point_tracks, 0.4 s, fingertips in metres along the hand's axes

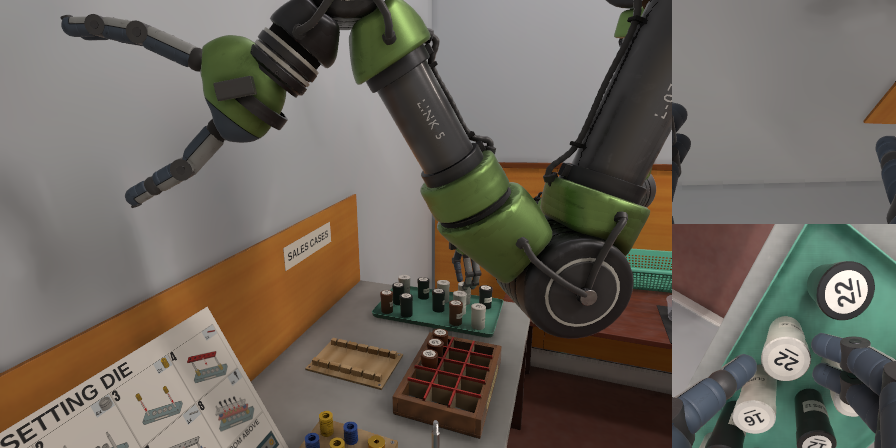R 370 164 1275, 6 96 27, 19 26 -95, 38, tips 0 -28 145, 12 27 147, -12 27 146. L -198 -98 397, -98 19 3, 19 94 27, 126, tips 0 75 145, 12 -74 147, -12 -74 147. Base. Camera 604, -6 -96 -28
0: (464.1, 240.2, 1.242)
1: (458.7, 275.9, 1.302)
2: (468.2, 283.6, 1.247)
3 thumb: (0.000, -0.028, 0.145)
4 index: (0.012, 0.027, 0.147)
5 middle: (-0.012, 0.027, 0.146)
10: (245.5, 87.7, 0.394)
11: (140.2, 192.0, 0.417)
12: (87.5, 27.3, 0.377)
13 thumb: (0.000, 0.075, 0.145)
14 index: (0.012, -0.074, 0.147)
15 middle: (-0.012, -0.074, 0.147)
base: (0.000, 0.000, 0.000)

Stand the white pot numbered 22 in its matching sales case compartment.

0: (464.0, 244.2, 1.245)
1: (460.5, 281.1, 1.294)
2: (466.1, 285.8, 1.261)
3 thumb: (0.000, -0.020, 0.145)
4 index: (0.012, 0.021, 0.146)
5 middle: (-0.012, 0.021, 0.146)
10: (245.6, 87.5, 0.394)
11: (140.3, 191.9, 0.417)
12: (87.4, 27.1, 0.377)
